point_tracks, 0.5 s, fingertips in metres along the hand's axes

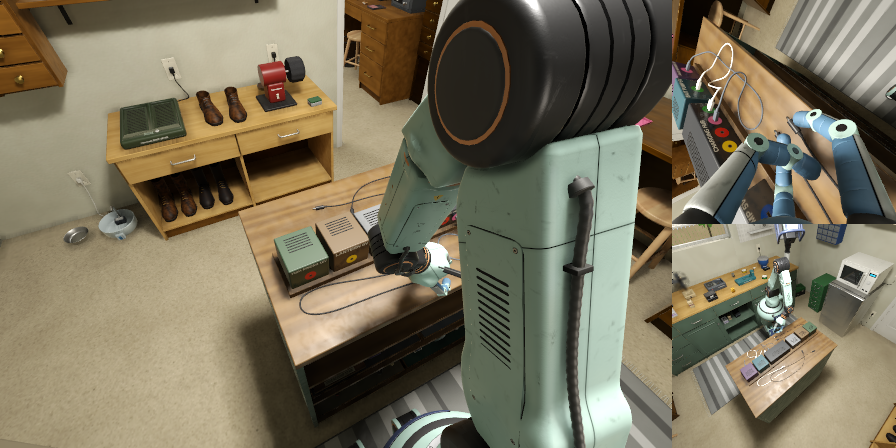R 248 111 698, 61 28 74, -66 70 28, 29, tips 0 28 102, 19 10 147, -16 9 147. Base. Camera 1527, 0 -67 -75
0: (422.0, 261.0, 0.609)
1: (450.7, 263.8, 0.691)
2: (434.6, 277.8, 0.704)
3 thumb: (0.000, 0.028, 0.102)
4 index: (0.019, 0.010, 0.147)
5 middle: (-0.016, 0.009, 0.147)
base: (0.000, 0.000, 0.000)

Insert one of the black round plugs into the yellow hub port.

0: (421.9, 260.7, 0.609)
1: (448.3, 265.4, 0.694)
2: (436.4, 275.8, 0.703)
3 thumb: (0.000, 0.005, 0.134)
5 middle: (-0.018, 0.010, 0.147)
